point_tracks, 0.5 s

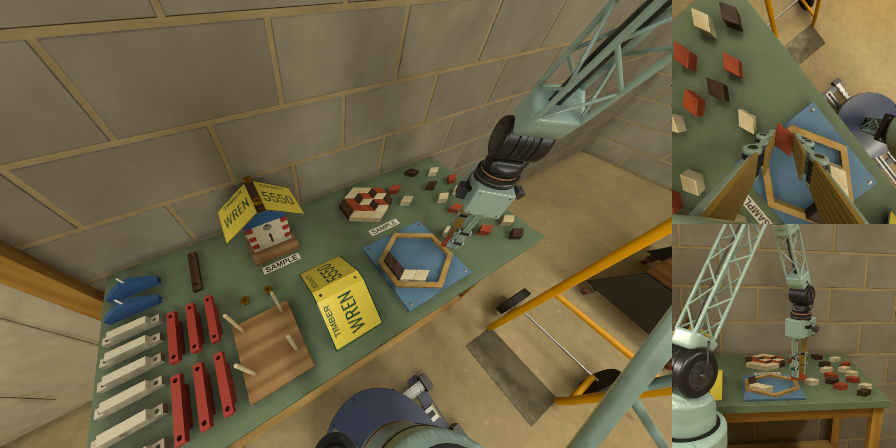R 379 41 718, 1 63 77, -31 74 -60, 33. Base. Camera 671, 0 -64 -77
0: (470.2, 210.6, 0.625)
1: (453.2, 229.7, 0.734)
2: (453.3, 242.4, 0.702)
base: (0.000, 0.000, 0.000)

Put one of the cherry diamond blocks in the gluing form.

0: (450.5, 217.0, 0.611)
1: (438.3, 237.6, 0.715)
2: (432.7, 246.9, 0.692)
